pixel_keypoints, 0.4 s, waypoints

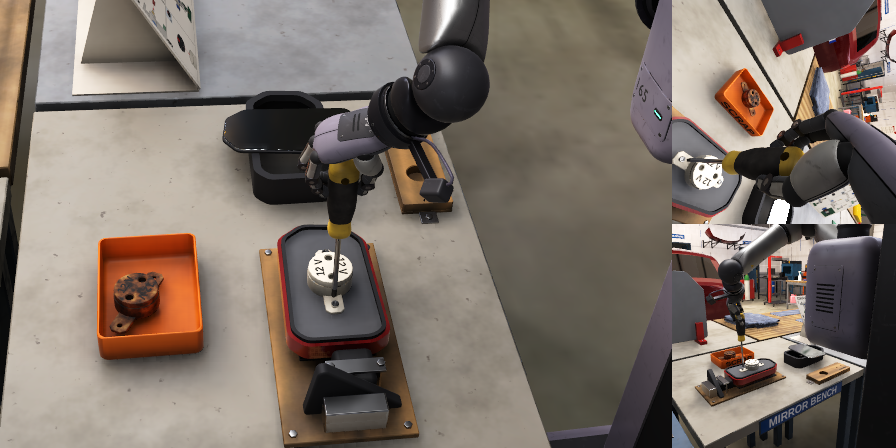R 5 -41 1142, -1 49 87, -99 -10 4, 26, tips 12 18 104, 20 56 105, 4 56 105, -8 36 47. Base. Camera 969, 6 -74 -67

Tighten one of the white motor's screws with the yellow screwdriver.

R546334510517431509498452490t502529490i498485495m501488495r500500500 B499500500
